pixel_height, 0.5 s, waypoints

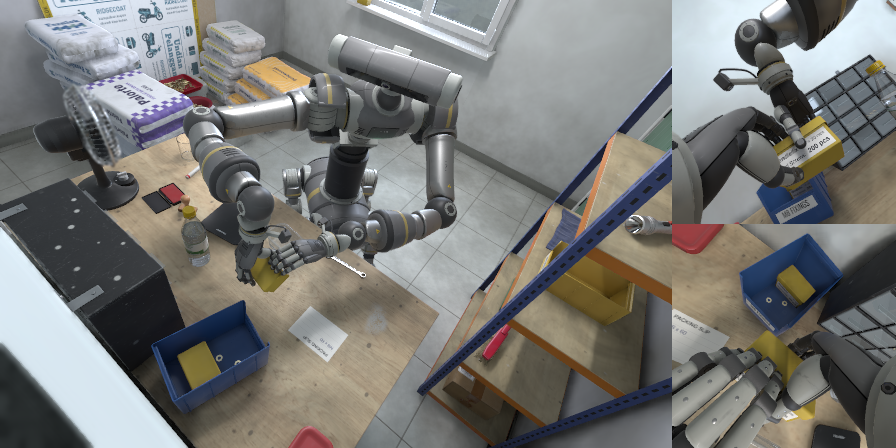R -63 705 482, 42 86 28, -62 50 -61, 81, tips 13 -8 104, 17 87 105, 3 88 105, -11 89 102, -24 88 86. L -31 688 483, -70 62 -35, 48 77 41, 40, tips 13 -12 104, 17 -64 105, 3 -65 105, -10 -65 102, -23 -61 92. Camera 852, 12 73 67, 99 -16 0

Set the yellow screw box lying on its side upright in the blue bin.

R264267147500500500482t500513500i500496500m500488500r500491500l500495503 L278263165500500500485t502475494i500513498m500507498r500504500l500500500
